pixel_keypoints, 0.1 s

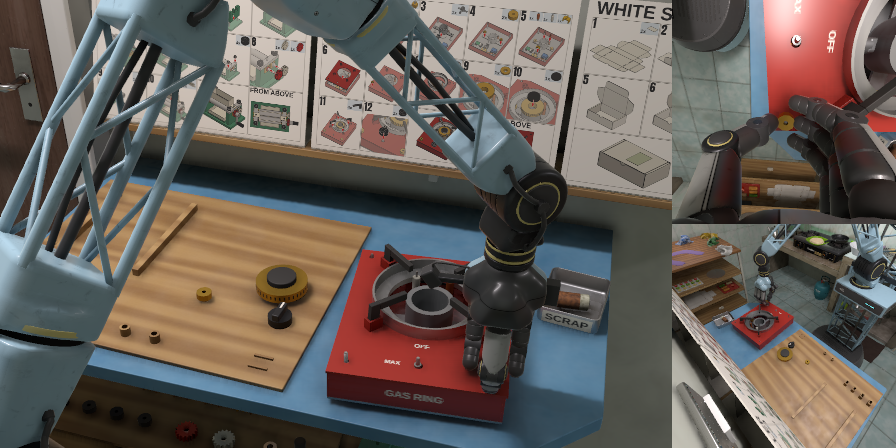R 206 189 1121, -1 84 54, 24 -53 82, 19, tips 0 -20 175, 30 14 176, 0 23 178, -30 16 176. Camera 857, 0 -84 -55

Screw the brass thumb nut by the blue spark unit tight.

R663603502648719508658705494t500506498i500500500m500495498r500500500
